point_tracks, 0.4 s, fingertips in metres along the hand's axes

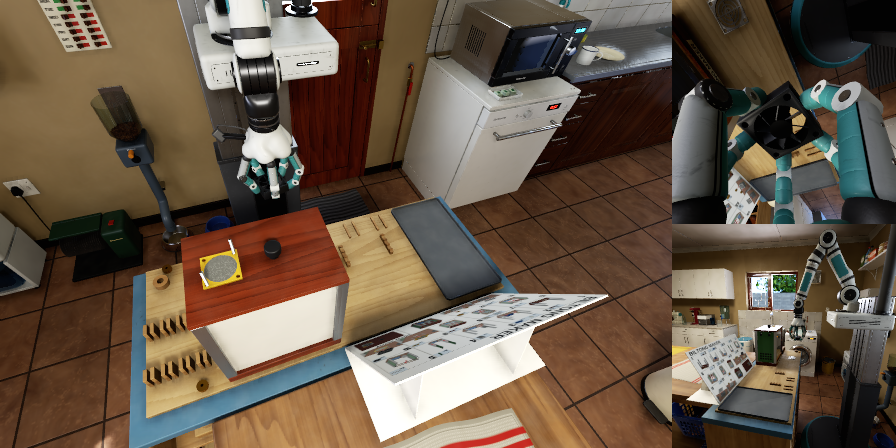R -145 -97 744, -4 64 77, 85 -39 37, 61, tips 0 -40 147, 36 -12 146, 22 30 146, -22 30 146, -35 -12 146. Base. Camera 757, 4 -65 -76
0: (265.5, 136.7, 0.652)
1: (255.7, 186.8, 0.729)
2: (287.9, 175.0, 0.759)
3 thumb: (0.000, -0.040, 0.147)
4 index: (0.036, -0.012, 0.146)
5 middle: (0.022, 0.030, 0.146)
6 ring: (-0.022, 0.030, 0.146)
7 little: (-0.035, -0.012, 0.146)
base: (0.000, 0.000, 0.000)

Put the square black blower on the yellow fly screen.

0: (250.4, 123.3, 0.555)
1: (243.1, 175.9, 0.645)
2: (276.5, 176.1, 0.649)
3 thumb: (0.000, -0.028, 0.143)
4 index: (0.023, -0.008, 0.142)
5 middle: (0.017, 0.018, 0.142)
6 ring: (-0.018, 0.018, 0.142)
7 little: (-0.023, -0.007, 0.142)
